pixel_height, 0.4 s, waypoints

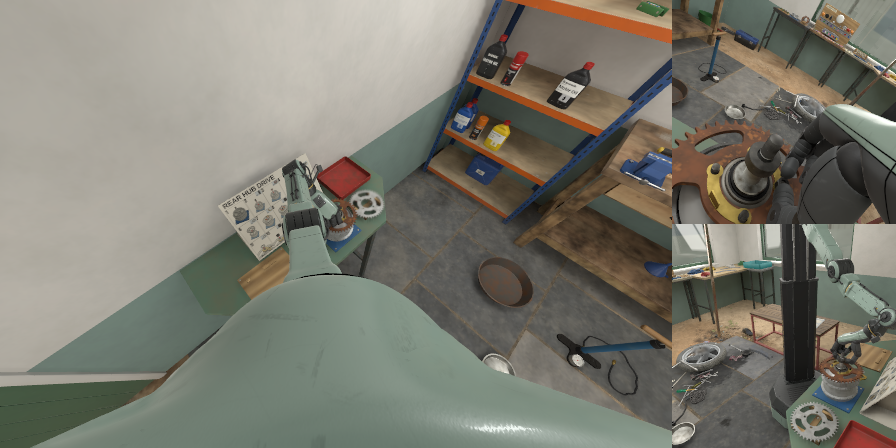R -18 833 538, 16 99 3, 67 -8 -74, 0, tips 22 42 129, 24 71 131, 8 53 89, -13 48 80. Base. Head -3 58. Camera 973, 0 85 53, 100 0 0

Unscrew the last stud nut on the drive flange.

R331220138500467500499t501504497i501495497m500500496r500500495 B500500500
